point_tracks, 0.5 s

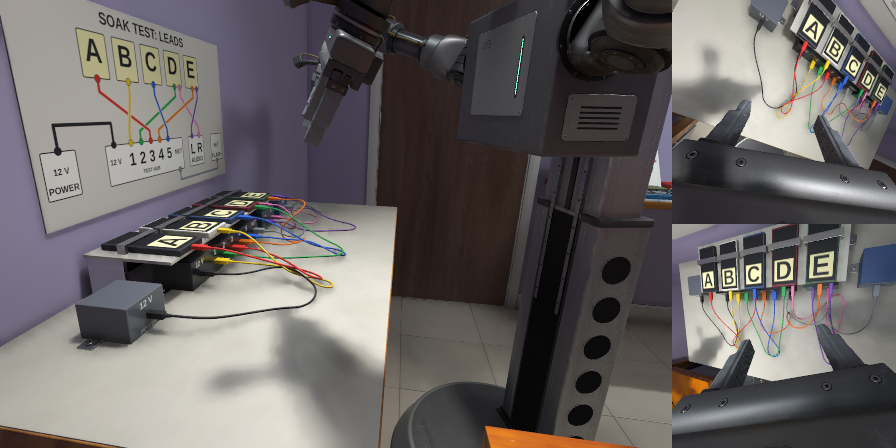R -72 -270 967, -39 92 -5, -8 2 100, 80. L -31 -137 518, -43 76 49, -7 -57 82, 79. Base. Camera 321, 2 -96 -29
0: (325.2, 74.7, 0.972)
1: (306.7, 111.0, 0.917)
2: (306.5, 122.6, 1.016)
10: (352.1, 34.0, 0.460)
11: (311.7, 110.5, 0.559)
12: (313.5, 136.0, 0.477)
base: (0.000, 0.000, 0.000)

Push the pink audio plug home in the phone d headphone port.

0: (325.2, 73.4, 0.973)
1: (307.3, 109.8, 0.917)
2: (307.0, 121.6, 1.017)
10: (351.7, 33.9, 0.459)
11: (311.3, 110.5, 0.559)
12: (313.1, 136.0, 0.477)
